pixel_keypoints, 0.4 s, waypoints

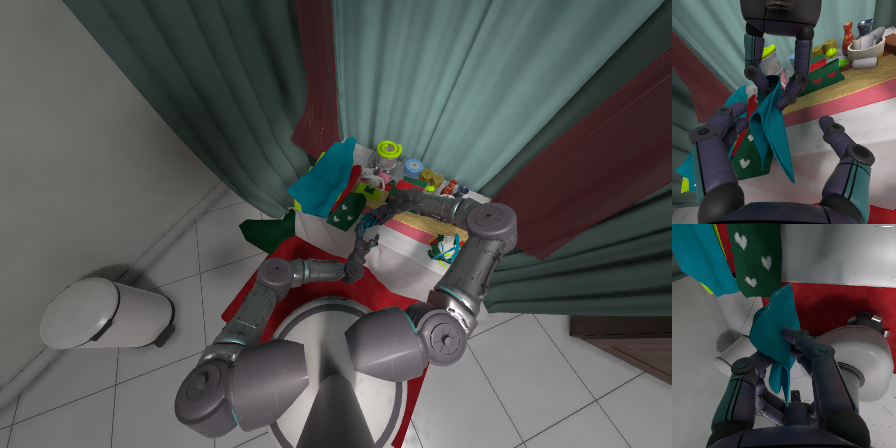R 126 -15 776, -48 32 82, 76 61 21, 0, tips 0 -3 97, 8 3 97, -8 4 98. L 114 21 757, 41 -70 59, 76 62 20, 59, tips 0 35 96, 8 -35 96, -8 -35 96. Camera 824, 0 -47 -88

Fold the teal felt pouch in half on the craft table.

R559472500t500534463i500471475m500468474 L517558481538524481523505484t500499500i500501500m500501500
